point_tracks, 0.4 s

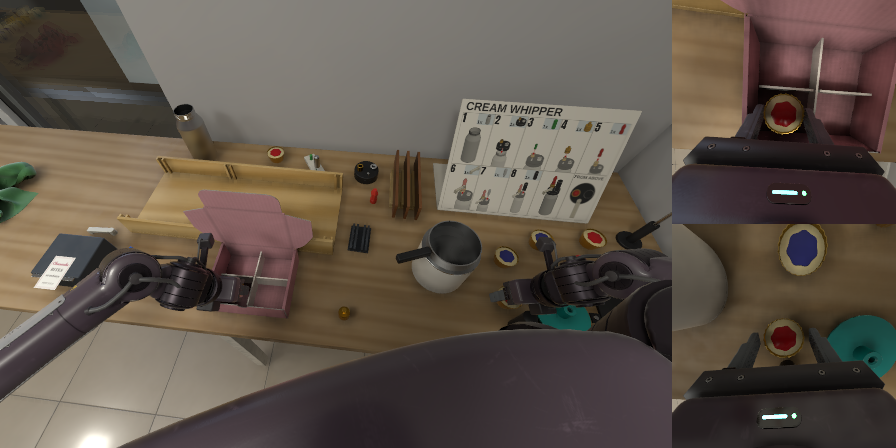R 410 170 698, -1 34 94, 100 -3 2, 71. L -243 150 690, 4 24 97, 99 8 -7, 57. Base. Head -18 56. Camera 1569, 0 -56 -83
0: (544.9, 288.9, 0.586)
1: (491.3, 296.4, 0.697)
2: (529.5, 294.8, 0.700)
10: (205.5, 286.0, 0.574)
11: (245.9, 289.7, 0.687)
12: (213.5, 286.4, 0.692)
base: (0.000, 0.000, 0.000)
head: (-0.315, 0.979)

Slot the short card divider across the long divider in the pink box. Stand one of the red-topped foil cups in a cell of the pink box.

0: (544.9, 289.2, 0.585)
1: (491.9, 296.3, 0.697)
2: (528.7, 294.8, 0.700)
10: (208.3, 289.1, 0.586)
11: (247.1, 292.1, 0.700)
12: (216.1, 289.1, 0.705)
